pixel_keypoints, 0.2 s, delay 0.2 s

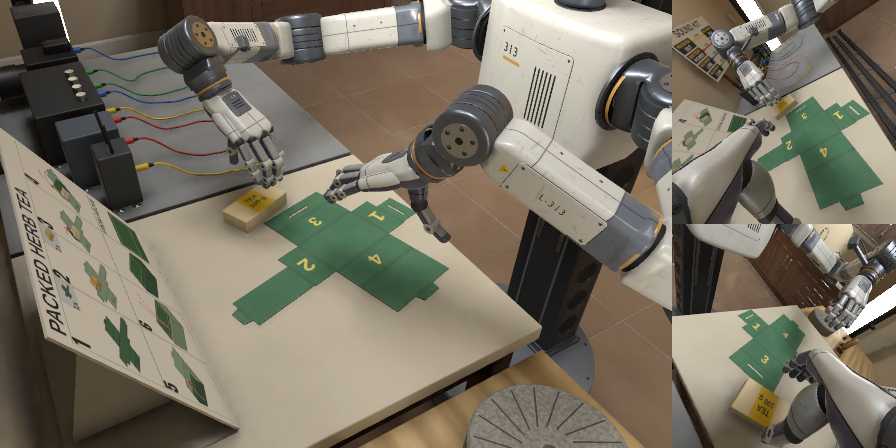R -140 -99 1018, 0 78 63, 82 36 -44, 80, tips 15 -1 125, 21 94 125, 4 94 125, -12 95 122, -28 95 107. L 77 -5 832, 0 78 63, 78 39 -48, 96, tips 15 36 106, 21 -130 107, 4 -130 108, -13 -131 105, -30 -123 86. Base. Camera 1462, 1 -78 -63

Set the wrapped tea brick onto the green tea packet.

R411322503395402503441431501t500500500i500500499m500500500r500500500l500500500 L530380592550511575506453591t500501500i500500500m500500500r500500500l500499498
